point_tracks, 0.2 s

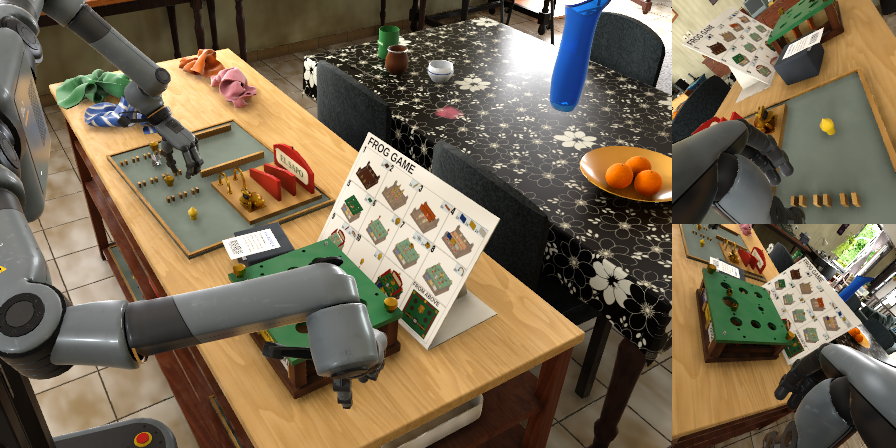R 22 231 955, 1 81 58, 28 -56 78, 34, tips 17 22 123, 26 72 125, 6 72 125, -13 41 66. L -403 -141 1756, 1 82 58, -89 -25 37, 33, tips 17 -22 123, 26 -71 124, 6 -72 124, -13 -40 66. Base. Camera 983, -1 -82 -58
0: (351.0, 323.5, 0.885)
1: (345.4, 398.7, 0.934)
2: (355.3, 370.6, 0.976)
3: (0.017, 0.022, 0.123)
4: (0.026, 0.072, 0.125)
5: (0.006, 0.072, 0.125)
6: (-0.013, 0.041, 0.066)
10: (174.7, 128.2, 1.686)
11: (173.3, 167.0, 1.765)
12: (189.6, 171.5, 1.746)
13: (0.017, -0.022, 0.123)
14: (0.026, -0.071, 0.124)
15: (0.006, -0.072, 0.124)
16: (-0.013, -0.040, 0.066)
base: (0.000, 0.000, 0.000)

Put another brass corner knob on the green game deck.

0: (351.3, 323.7, 0.885)
1: (345.7, 398.9, 0.934)
2: (355.5, 370.8, 0.976)
10: (168.4, 127.1, 1.703)
11: (166.8, 166.0, 1.780)
12: (184.0, 169.6, 1.764)
15: (0.006, -0.071, 0.124)
